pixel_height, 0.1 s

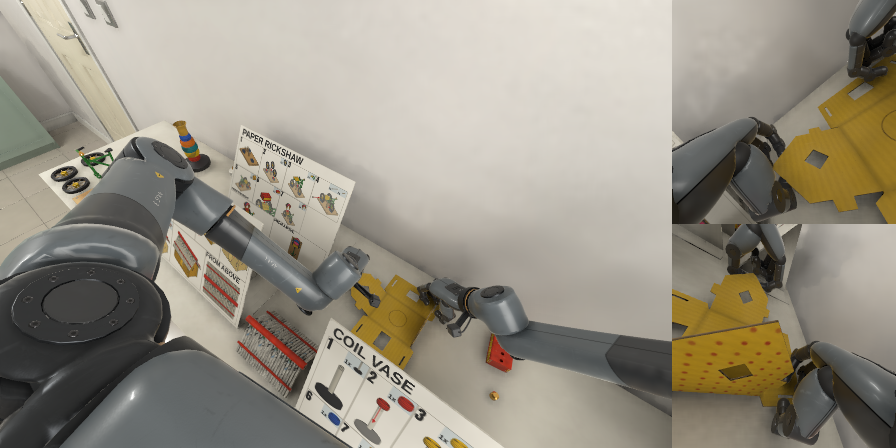R 253 708 328, -4 100 -2, -37 0 93, 10, tips 17 28 107, 26 64 109, 6 44 75, -13 40 67. L 44 670 399, -12 99 10, -46 4 -89, 10, tips 17 -28 108, 26 -65 109, 6 -44 73, -13 -40 66. Base. Head 29 49. Camera 708, 0 75 66, 100 0 0

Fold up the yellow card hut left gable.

R431309000499500500505t500498502i500504503m500500500r500500500 L356276054492500492499t501499499i500500500m500500502r500500500 B500500500 E499500
